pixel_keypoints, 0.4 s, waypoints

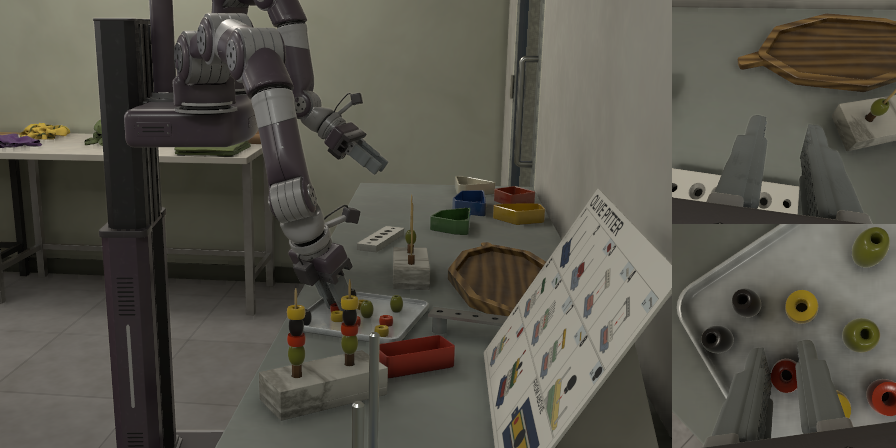R 5 136 1402, 33 78 53, 71 17 -69, 22. L 94 -132 1794, 75 64 -20, -42 22 -88, 28. Base. Camera 1347, 0 -97 -24

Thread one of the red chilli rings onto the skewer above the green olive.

R484491499500568497515574500 L502361500536413500544409500 B500500500
